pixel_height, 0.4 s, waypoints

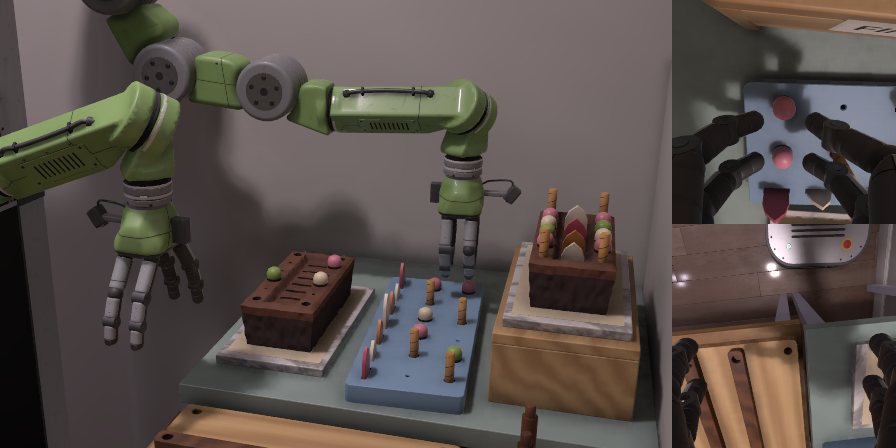R -231 470 1031, 0 100 0, 36 0 93, 126, tips 18 -74 147, 18 74 147, -18 74 147, -18 -74 147. L 198 514 1316, 0 100 0, -22 0 -98, 31, tips 18 23 146, 18 -24 146, -18 -24 146, -18 24 146. Base. Camera 587, 0 32 95, 100 0 0

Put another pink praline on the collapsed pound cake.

R156312117500500500500 L457280045500500500500t500500500i500501500m500500500r500500500 B500500500
